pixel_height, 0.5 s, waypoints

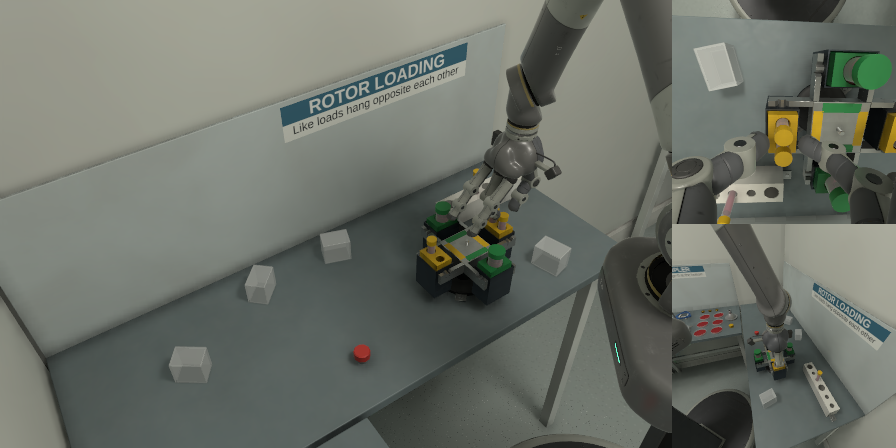R 305 804 966, -5 100 -2, -86 -6 -50, 28, tips 0 -27 175, 30 114 166, 0 25 178, -30 116 164. Base. Camera 980, -4 65 76, 100 6 0

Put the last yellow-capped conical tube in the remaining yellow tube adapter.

R494176192500576499501t500500500i500510491m500501500r500508493 B500500500
